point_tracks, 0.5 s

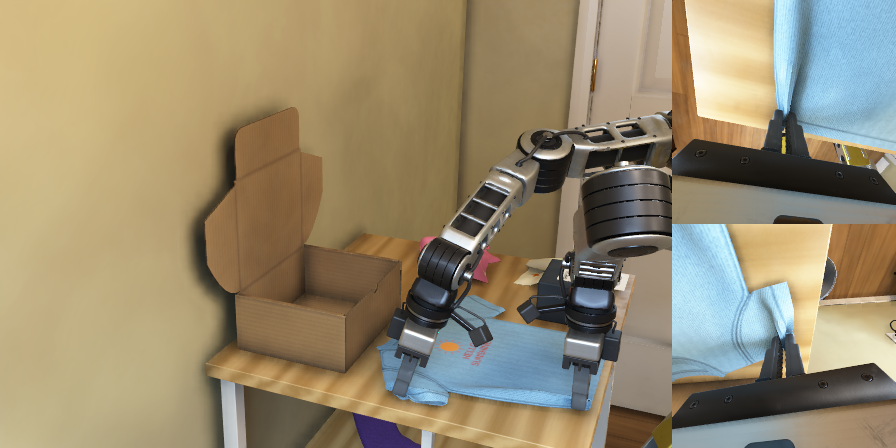R 98 241 1208, -25 89 39, -25 33 -91, 6. L 355 254 1174, 0 94 34, 41 -31 86, 7. Base. Camera 652, 0 -94 -34
0: (424.3, 316.4, 1.161)
1: (402.2, 379.3, 1.220)
2: (399.1, 388.3, 1.196)
10: (587.4, 323.3, 1.133)
11: (580.1, 393.0, 1.185)
12: (577.4, 402.0, 1.163)
base: (0.000, 0.000, 0.000)

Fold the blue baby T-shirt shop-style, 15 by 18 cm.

0: (425.5, 309.7, 1.162)
1: (403.0, 374.1, 1.218)
2: (400.5, 381.2, 1.198)
10: (587.4, 324.0, 1.133)
11: (580.4, 393.7, 1.185)
12: (577.6, 403.0, 1.161)
